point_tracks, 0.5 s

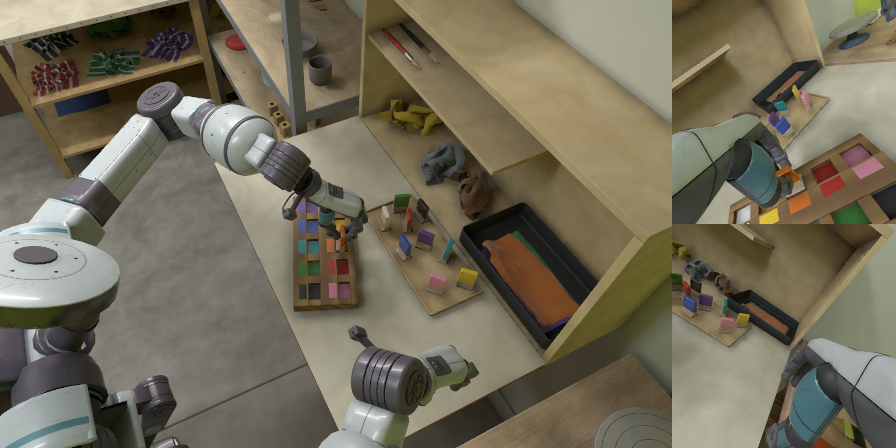R 171 300 952, 1 60 80, 90 -34 25, 74, tips 21 10 153, 30 105 154, 5 106 155. L 14 22 1245, 1 61 80, -100 8 -6, 8, tips 22 -46 152, 30 -74 154, 6 -76 154. Base. Camera 1088, 0 -61 -80
0: (438.3, 360.7, 0.856)
1: (405.9, 397.4, 0.940)
2: (450.1, 375.6, 0.964)
3: (0.021, 0.010, 0.153)
4: (0.030, 0.105, 0.154)
5: (0.005, 0.106, 0.155)
10: (340.9, 200.3, 1.149)
11: (334.8, 232.9, 1.244)
12: (346.6, 231.9, 1.245)
13: (0.022, -0.046, 0.152)
14: (0.030, -0.074, 0.154)
15: (0.006, -0.076, 0.154)
base: (0.000, 0.000, 0.000)

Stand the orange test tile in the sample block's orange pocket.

0: (438.4, 360.7, 0.856)
1: (405.9, 397.4, 0.940)
2: (450.2, 375.6, 0.964)
10: (340.9, 202.6, 1.156)
11: (336.6, 234.7, 1.251)
12: (344.9, 234.0, 1.252)
13: (0.023, -0.053, 0.150)
14: (0.030, -0.069, 0.152)
15: (0.006, -0.074, 0.153)
